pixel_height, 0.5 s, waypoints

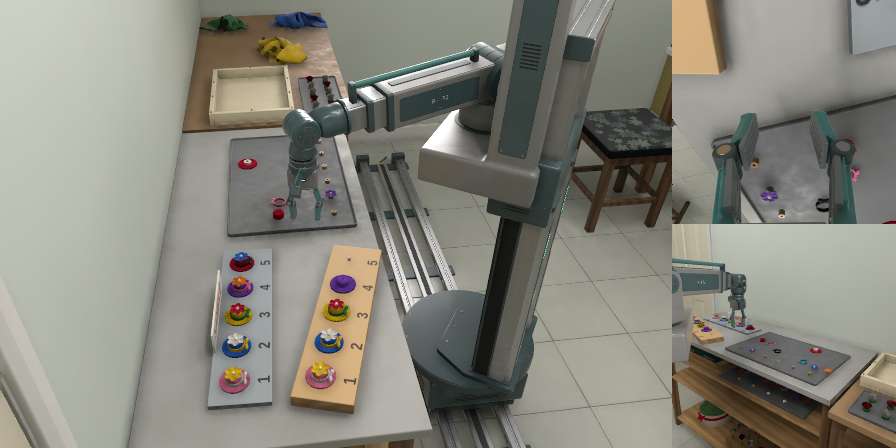R -78 849 1194, 1 100 -1, -99 1 12, 48. Base. Camera 944, 0 59 80, 100 0 0

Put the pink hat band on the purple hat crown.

R288196079500400502500 B500500500
